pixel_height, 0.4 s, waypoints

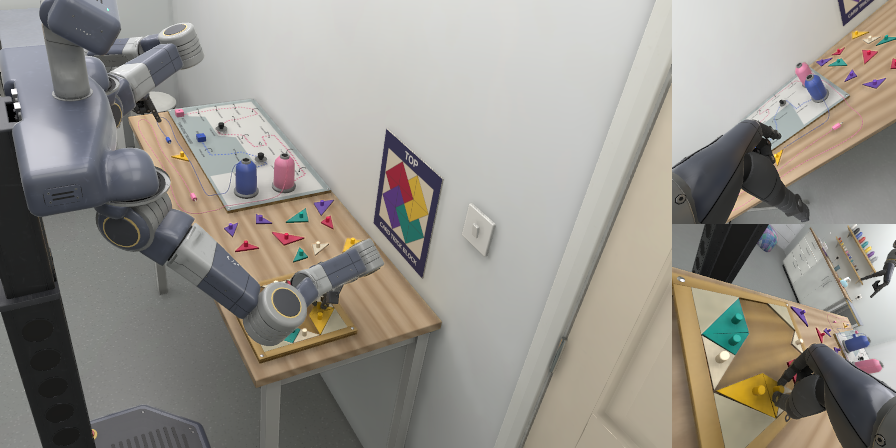R 39 1063 1152, 9 98 18, -89 0 45, 2, tips 15 34 125, 16 57 125, 6 45 67, -10 41 59, -22 40 54. L -504 873 1665, 0 100 0, -89 0 -45, 72, tips 15 12 123, 15 -106 124, 6 -44 74, -10 -40 66, -22 -39 60. Base. Camera 1094, 4 58 81, 100 -8 0

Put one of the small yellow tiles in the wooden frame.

R318302030500500500501t500498500i500501500m500500500r500500500l500500501 L137121222500500500480t500488502i500515502m500500500r500500500l500500500 B500500500
